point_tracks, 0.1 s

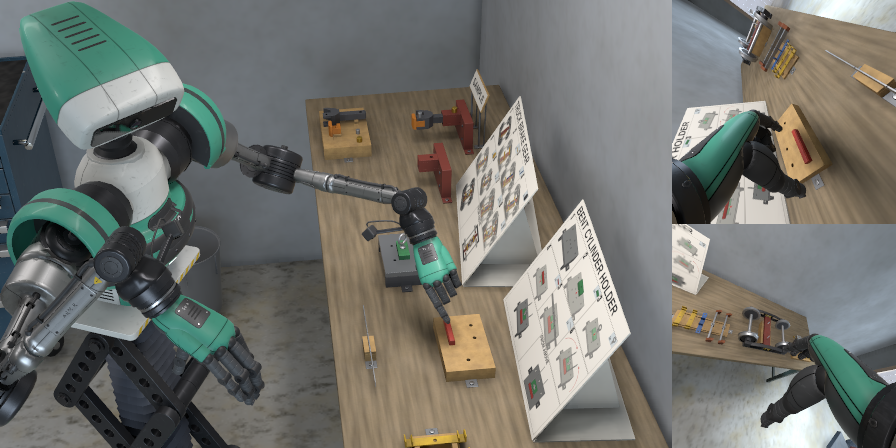R -162 207 1364, 4 82 57, 94 16 -30, 96, tips 15 -12 123, 21 106 124, 4 106 125, -13 107 122, -28 104 102. L 220 162 2089, 38 75 55, -9 -56 82, 63, tips 15 7 124, 15 -100 125, 6 -44 74, -10 -41 66, -21 -39 59. Base. Camera 1425, -4 -82 -57
0: (205.7, 306.6, 1.296)
1: (177.9, 366.2, 1.381)
2: (255.0, 383.5, 1.347)
3: (0.015, -0.012, 0.123)
4: (0.021, 0.106, 0.124)
5: (0.004, 0.106, 0.125)
6: (-0.013, 0.107, 0.122)
7: (-0.028, 0.104, 0.102)
10: (421.6, 258.9, 2.023)
11: (437.3, 288.4, 2.123)
12: (444.2, 313.4, 2.054)
13: (0.015, 0.007, 0.124)
14: (0.015, -0.100, 0.125)
15: (0.006, -0.044, 0.074)
16: (-0.010, -0.041, 0.066)
17: (-0.021, -0.039, 0.059)
base: (0.000, 0.000, 0.000)

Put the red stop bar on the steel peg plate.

0: (205.7, 306.6, 1.296)
1: (177.8, 366.1, 1.381)
2: (255.0, 383.5, 1.347)
10: (424.9, 269.3, 2.010)
11: (441.1, 298.4, 2.110)
12: (448.3, 323.8, 2.041)
14: (0.015, -0.099, 0.125)
16: (-0.010, -0.041, 0.065)
